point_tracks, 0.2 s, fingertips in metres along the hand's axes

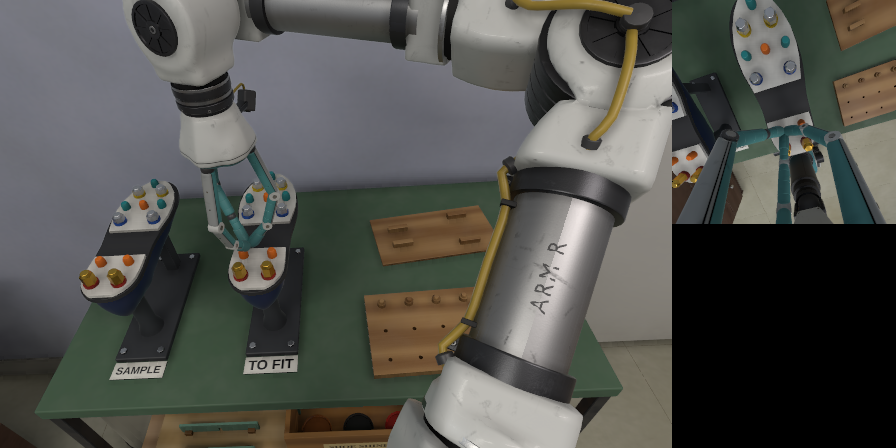R -125 22 576, 6 74 67, 69 46 -57, 0, tips 0 -6 199, 5 3 200, -4 2 200. Base. Camera 590, -6 -74 -67
0: (225.1, 168.0, 0.496)
1: (241.7, 235.6, 0.582)
2: (249.8, 242.5, 0.571)
3 thumb: (0.000, -0.006, 0.199)
4 index: (0.005, 0.003, 0.200)
5 middle: (-0.004, 0.002, 0.200)
base: (0.000, 0.000, 0.000)

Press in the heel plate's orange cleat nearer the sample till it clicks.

0: (218.1, 170.5, 0.499)
1: (235.5, 237.4, 0.585)
2: (243.4, 244.3, 0.574)
3 thumb: (0.000, -0.002, 0.198)
4 index: (-0.003, -0.001, 0.197)
5 middle: (0.002, -0.001, 0.198)
